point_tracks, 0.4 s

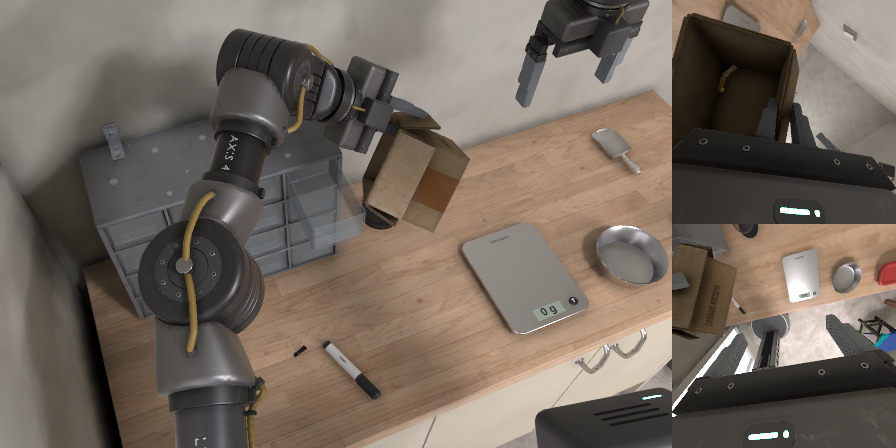R 289 -177 810, -2 59 81, 92 -30 24, 110. L 104 -141 888, 77 12 63, 37 -89 -27, 19. Camera 1083, 2 -59 -81
0: (598.0, -0.5, 0.713)
1: (520.5, 95.3, 0.794)
2: (606.8, 69.7, 0.825)
10: (344.6, 99.7, 0.813)
11: (416.2, 107.7, 0.883)
12: (404.9, 134.1, 0.894)

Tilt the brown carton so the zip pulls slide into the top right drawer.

0: (597.2, -0.4, 0.713)
1: (519.9, 95.3, 0.794)
2: (606.2, 69.7, 0.825)
10: (287.0, 104.4, 0.836)
11: (363.4, 102.0, 0.898)
12: (362.3, 116.5, 0.902)
